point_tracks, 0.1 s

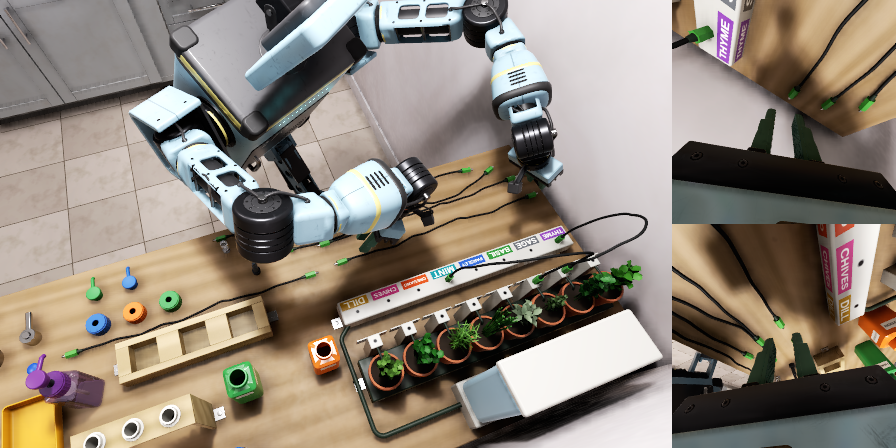R 63 40 973, -41 59 69, 15 79 -59, 23. L 495 -107 1055, 44 33 83, -58 -60 55, 23. Base. Camera 1833, 2 -48 -88
0: (389.5, 208.1, 0.890)
1: (361.1, 232.9, 0.985)
2: (364.7, 248.6, 0.960)
10: (533.4, 157.2, 0.955)
11: (528.9, 174.6, 1.067)
12: (543.7, 184.2, 1.043)
base: (0.000, 0.000, 0.000)

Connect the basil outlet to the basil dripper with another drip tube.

0: (388.7, 210.4, 0.898)
1: (355.0, 233.9, 0.987)
2: (360.0, 249.8, 0.963)
10: (530.8, 159.9, 0.965)
11: (530.5, 172.9, 1.076)
12: (543.4, 184.1, 1.053)
